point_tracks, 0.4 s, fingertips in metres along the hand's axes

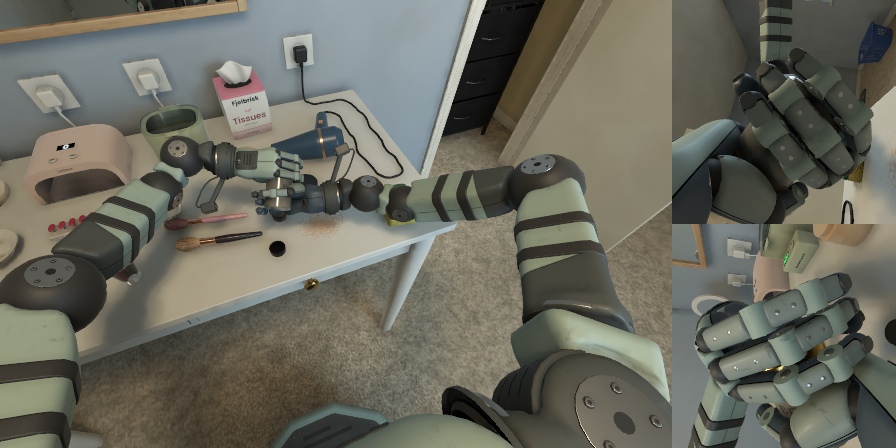R -134 -48 545, -71 11 -69, -69 3 72, 3, tips 18 30 100, 18 51 103, 4 41 102, -11 46 100. L -79 -89 604, 66 11 74, -75 5 66, 0, tips 14 -31 101, 17 -52 102, 4 -36 101, -11 -47 102. Camera 541, 0 -61 -80
0: (311.0, 192.8, 0.628)
1: (262.4, 195.3, 0.536)
2: (255.5, 196.5, 0.553)
3 thumb: (0.018, 0.030, 0.100)
4 index: (0.018, 0.051, 0.103)
5 middle: (0.004, 0.041, 0.102)
6 ring: (-0.011, 0.046, 0.100)
10: (239.9, 161.3, 0.516)
11: (291.1, 178.1, 0.611)
12: (298.0, 176.6, 0.598)
13 thumb: (0.014, -0.031, 0.101)
14 index: (0.017, -0.052, 0.102)
15 middle: (0.004, -0.036, 0.101)
16 ring: (-0.011, -0.047, 0.102)

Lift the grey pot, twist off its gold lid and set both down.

0: (305.8, 191.2, 0.616)
1: (254.4, 194.8, 0.526)
2: (248.7, 196.0, 0.541)
3 thumb: (0.017, 0.051, 0.092)
4 index: (0.017, 0.038, 0.099)
5 middle: (0.003, 0.039, 0.101)
6 ring: (-0.010, 0.044, 0.100)
10: (248.0, 163.6, 0.522)
11: (295.7, 180.0, 0.620)
12: (302.7, 178.6, 0.608)
13 thumb: (0.016, -0.054, 0.091)
14 index: (0.017, -0.043, 0.100)
15 middle: (0.004, -0.034, 0.100)
